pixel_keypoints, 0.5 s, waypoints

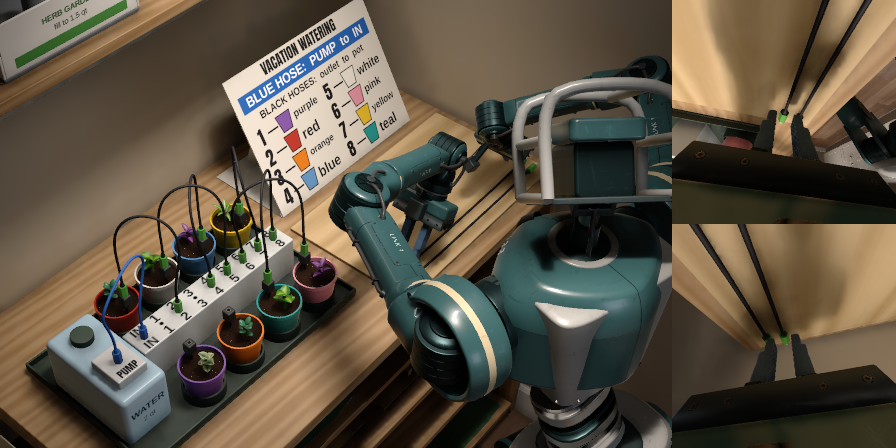R 372 -137 2225, 35 30 89, -76 -46 46, 22. L 137 53 2023, -32 89 32, 77 44 -46, 22. Base. Camera 1488, 1 -72 -69

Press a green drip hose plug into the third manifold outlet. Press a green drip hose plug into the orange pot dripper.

R659381508680418507663406507 L590465510577556510560542509 B500500500
